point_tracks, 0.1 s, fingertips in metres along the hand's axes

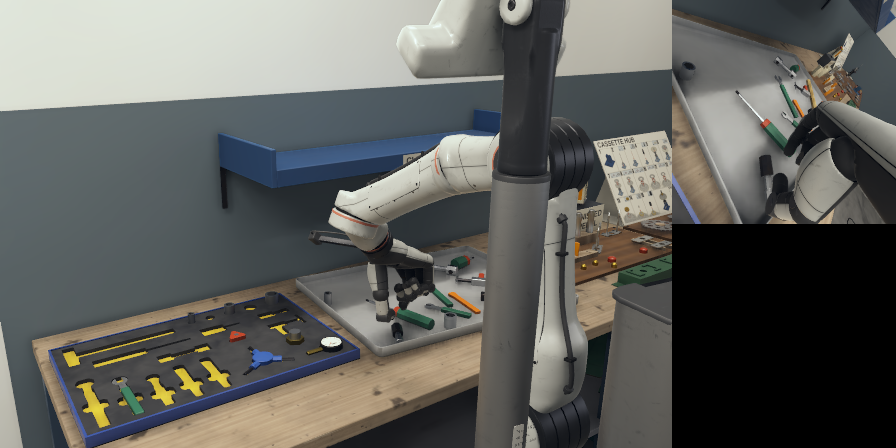R 130 189 1300, 14 96 25, 56 -29 78, 18, tips 24 39 154, 24 94 157, 9 62 105, -14 57 94, -30 55 84. Base. Camera 1436, -1 -96 -29
0: (390.8, 259.7, 1.270)
1: (393.3, 317.8, 1.285)
2: (402.1, 310.5, 1.315)
3 thumb: (0.024, 0.039, 0.154)
4 index: (0.024, 0.094, 0.157)
5 middle: (0.009, 0.062, 0.105)
6 ring: (-0.014, 0.057, 0.094)
7 little: (-0.030, 0.055, 0.084)
base: (0.000, 0.000, 0.000)

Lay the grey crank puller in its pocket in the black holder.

0: (390.7, 260.1, 1.275)
1: (391.6, 318.5, 1.288)
2: (403.3, 312.2, 1.313)
5 middle: (0.009, 0.062, 0.106)
6 ring: (-0.014, 0.057, 0.093)
7 little: (-0.030, 0.055, 0.085)
